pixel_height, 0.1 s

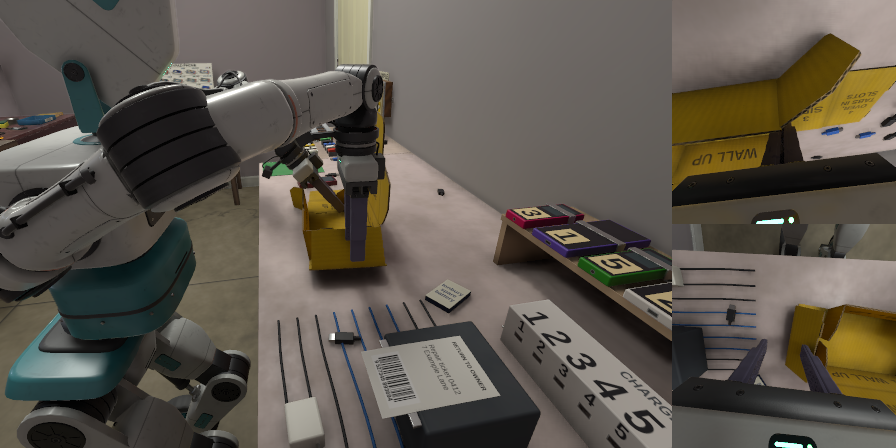R 29 310 529, 0 100 -1, -9 1 100, 62. L 6 385 855, 62 78 6, -10 0 100, 2. Camera 405, -1 46 89, 100 1 0

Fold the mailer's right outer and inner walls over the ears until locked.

R352232103500500500501 L339210008499502504498
